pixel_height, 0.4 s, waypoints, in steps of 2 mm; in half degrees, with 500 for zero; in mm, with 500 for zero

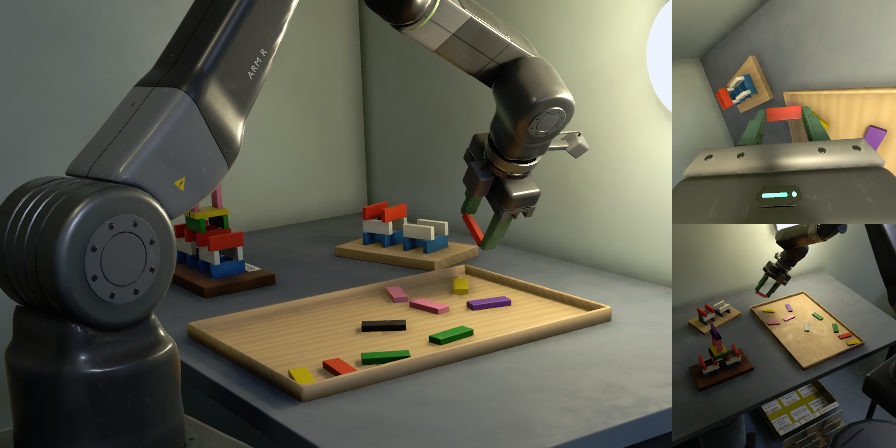R 174 308 1425, -23 77 60, 31 64 -70, 51. Camera 1194, -1 20 98, 100 5 0

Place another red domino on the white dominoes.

R450206447480539557494
